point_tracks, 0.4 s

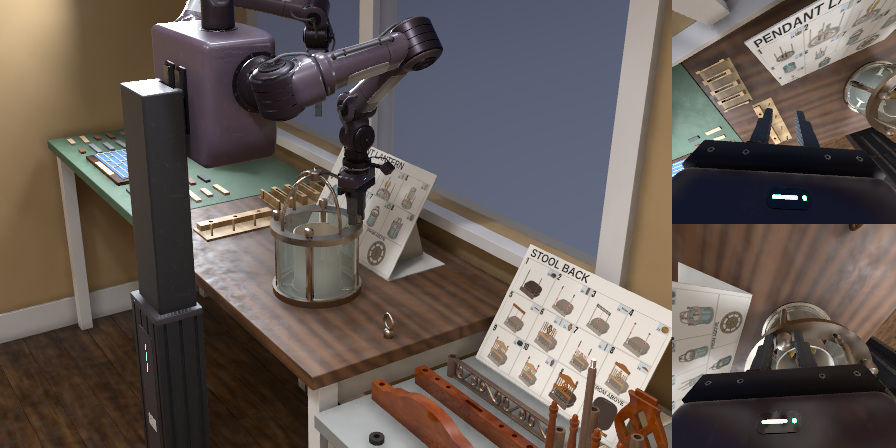R 51 -16 2109, 0 92 38, -48 34 -81, 30. L -51 -321 2417, 0 93 38, 6 38 -92, 32. Base. Camera 990, 0 -92 -38
0: (355.8, 170.3, 2.063)
1: (360.2, 213.2, 2.129)
2: (350.8, 219.8, 2.088)
10: (316.7, 66.9, 2.371)
11: (317.2, 111.6, 2.393)
12: (316.5, 106.9, 2.441)
base: (0.000, 0.000, 0.000)

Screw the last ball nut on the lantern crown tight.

0: (356.0, 170.3, 2.063)
1: (353.8, 214.1, 2.123)
2: (357.1, 218.9, 2.094)
10: (316.5, 66.9, 2.372)
11: (317.1, 111.5, 2.393)
12: (316.4, 106.8, 2.441)
